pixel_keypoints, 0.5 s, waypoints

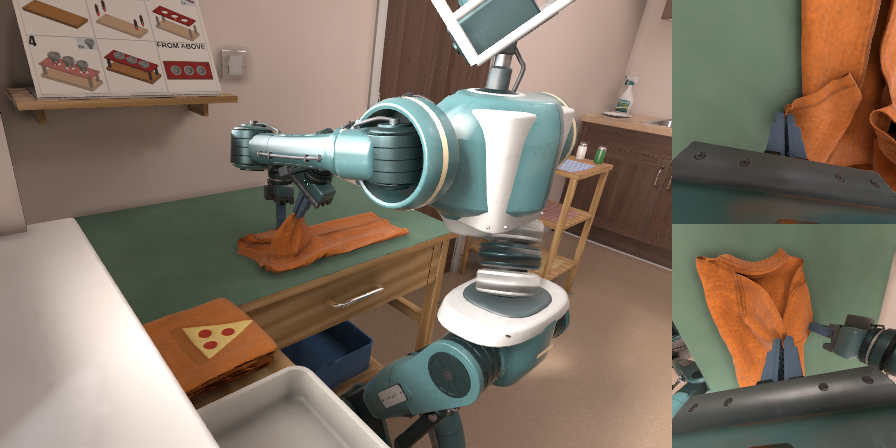R -90 -32 1076, -37 65 66, -60 -71 36, 3. L -155 2 1229, -4 95 31, 33 31 -89, 2. Base. Camera 516, 7 -92 -39

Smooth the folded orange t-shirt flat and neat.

R479427500466485500459473502 L442415483442480485441478479 B500500500
